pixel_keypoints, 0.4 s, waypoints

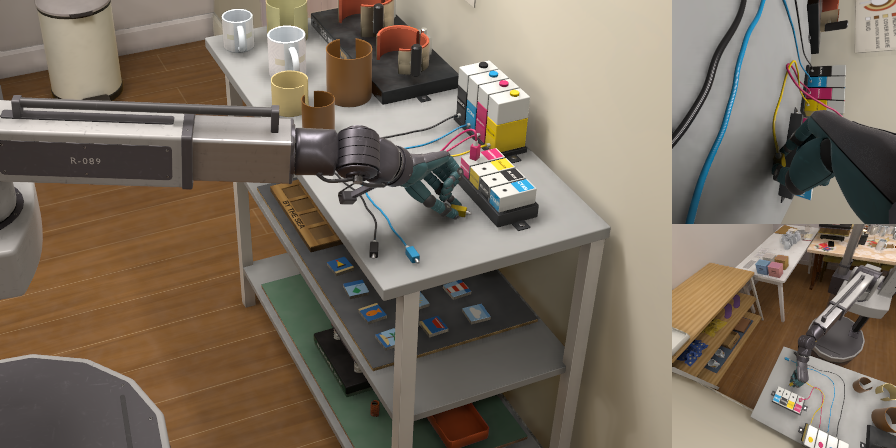R 196 -27 1873, 69 69 23, 31 -56 77, 0, tips 14 36 122, 16 64 122, 6 37 87, -8 31 78, -18 32 71. Base. Camera 1105, -1 -80 -59

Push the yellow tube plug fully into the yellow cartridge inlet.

R567400500t502512495i501488498m500498496r500499496l502500497 B500500500
